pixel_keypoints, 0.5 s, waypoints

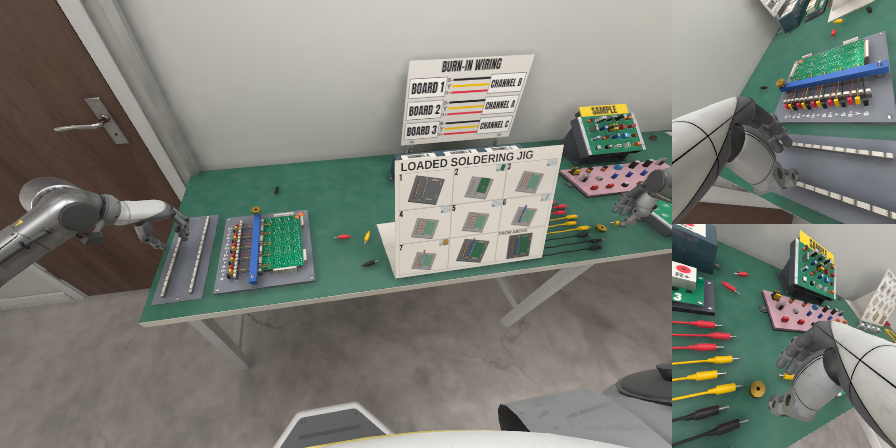R 814 -23 738, -1 66 75, 52 -64 57, 40, tips 14 23 134, 26 79 136, 7 78 136, -11 44 71. L -418 41 666, 0 67 75, -66 56 -50, 31, tips 15 -27 134, 25 -74 135, 7 -74 135, -12 -75 131. Base. Camera 597, 0 -66 -75

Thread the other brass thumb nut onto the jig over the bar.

R798458562765510560763494551t500501500i500500500r500500500 L312473501329530503346515498t500500500i500500500r500500500 B500500500
